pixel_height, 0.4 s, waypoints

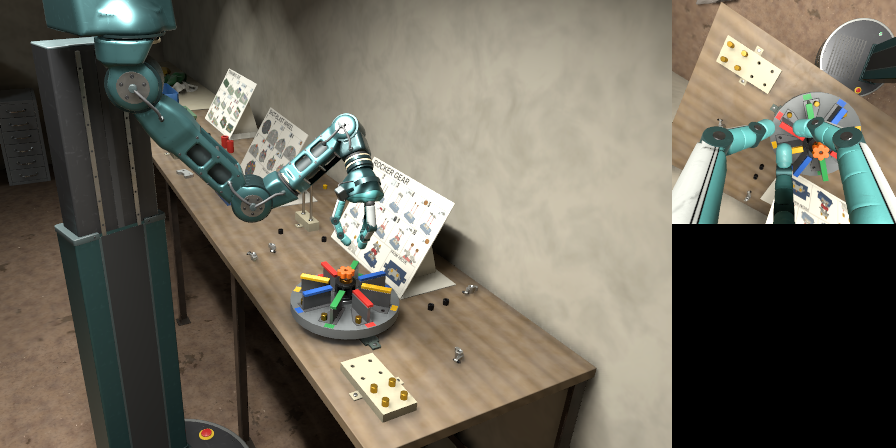R 66 589 1177, -4 98 -18, -50 14 86, 23, tips 0 -20 153, 17 10 152, -17 10 152. Base. Camera 878, 1 42 91, 100 -3 0

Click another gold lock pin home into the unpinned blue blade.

R354279185500500500499t500500500i500500500m500499500 B500500500
